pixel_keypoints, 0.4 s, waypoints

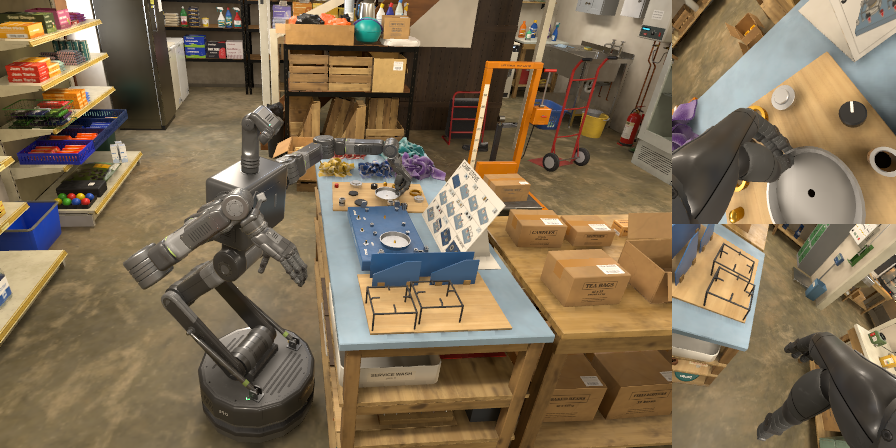R -142 130 1227, -3 87 49, 97 15 -21, 96, tips 15 -12 123, 21 106 124, 4 106 125, -13 107 122, -28 104 102. L 289 -147 2168, -29 85 45, -95 -20 -23, 0, tips 15 -44 124, 20 -55 126, 4 -54 124, -12 -47 121, -27 -51 110. Base. Camera 962, 3 -87 -49

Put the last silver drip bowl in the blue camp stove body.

R444514500 L572403461560439462565440462t505467481i499523489m501509495r500502499l500500500 B500500500
